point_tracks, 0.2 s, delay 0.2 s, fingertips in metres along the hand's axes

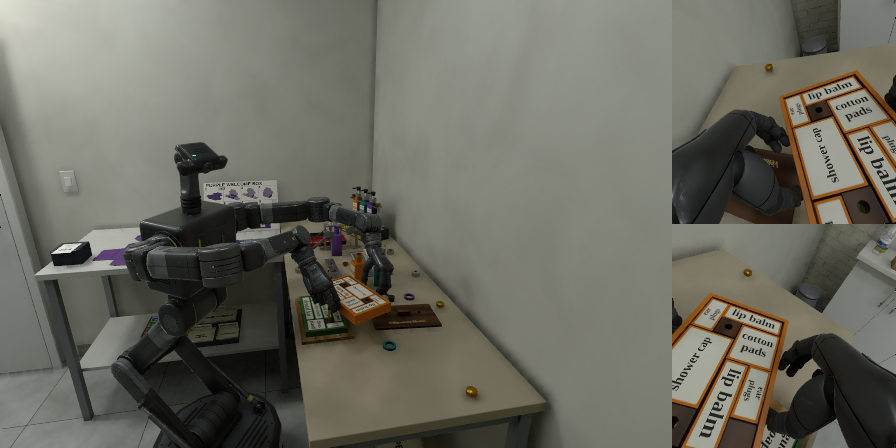R -16 242 1135, 26 85 46, 41 33 -85, 50, tips 14 14 124, 24 79 125, 6 79 125, -10 40 66, -22 39 60. L 118 213 1215, -26 95 15, -64 -29 71, 50, tips 14 -14 124, 24 -79 125, 6 -79 125, -10 -40 66, -21 -39 60. Base. Camera 719, 0 -95 -32
0: (319.0, 270.5, 1.081)
1: (325.5, 295.6, 1.165)
2: (334.6, 307.1, 1.106)
3 thumb: (0.014, 0.014, 0.124)
4 index: (0.024, 0.079, 0.125)
5 middle: (0.006, 0.079, 0.125)
6 ring: (-0.010, 0.040, 0.066)
7 little: (-0.022, 0.039, 0.060)
10: (380.9, 253.3, 1.197)
11: (363.2, 283.1, 1.240)
12: (378.3, 291.9, 1.190)
13 thumb: (0.014, -0.014, 0.124)
14 index: (0.024, -0.079, 0.125)
15 middle: (0.006, -0.079, 0.125)
16 ring: (-0.010, -0.040, 0.066)
17 little: (-0.021, -0.039, 0.060)
base: (0.000, 0.000, 0.000)

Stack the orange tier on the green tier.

0: (319.9, 269.1, 1.083)
1: (326.9, 294.2, 1.167)
2: (335.8, 305.1, 1.110)
3 thumb: (0.025, 0.016, 0.124)
4 index: (0.026, 0.077, 0.125)
6 ring: (-0.010, 0.040, 0.067)
7 little: (-0.021, 0.039, 0.060)
10: (378.9, 253.7, 1.193)
11: (360.9, 283.5, 1.235)
12: (375.7, 292.4, 1.185)
13 thumb: (0.023, -0.012, 0.125)
14 index: (0.027, -0.077, 0.125)
16 ring: (-0.010, -0.040, 0.065)
base: (-0.009, 0.004, -0.011)
